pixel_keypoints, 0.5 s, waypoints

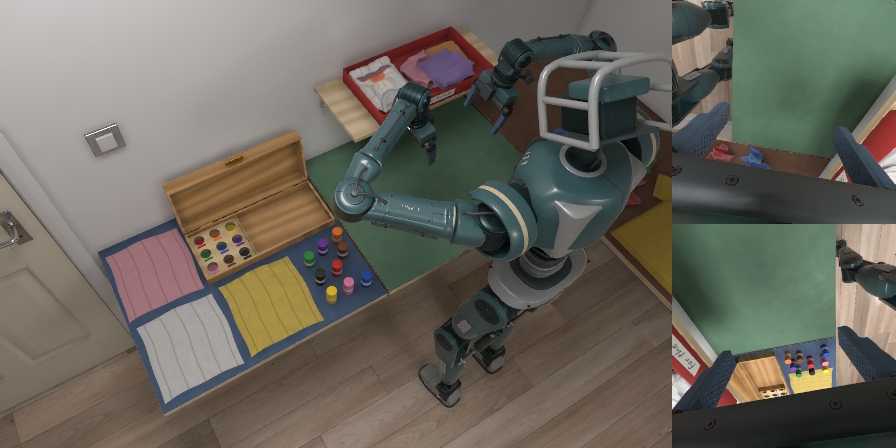R 410 -304 1561, -24 61 76, 51 74 -44, 110. L 222 -213 1501, 17 42 89, -51 -74 44, 110. Base. Camera 1570, 2 -54 -84

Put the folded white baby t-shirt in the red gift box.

R679303513645331512674375512 L578370503567384502594432501 B500500500
